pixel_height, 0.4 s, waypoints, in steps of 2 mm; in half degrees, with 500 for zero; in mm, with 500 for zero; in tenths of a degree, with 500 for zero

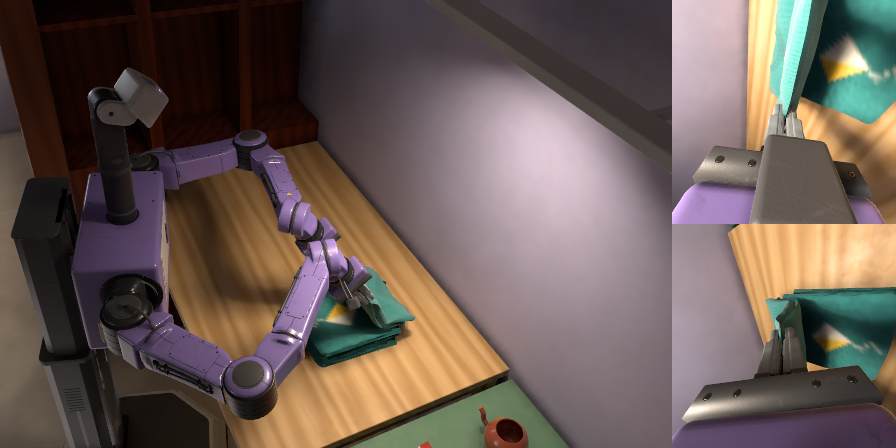R 162 1144 1106, 53 80 28, -71 60 -38, 7. L 92 1143 1237, 53 80 28, -71 60 -37, 7. Base. Camera 2119, 5 64 77, 100 -8 0

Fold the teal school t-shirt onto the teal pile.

R356305475501500499498 L327265476501500498499 B500500500
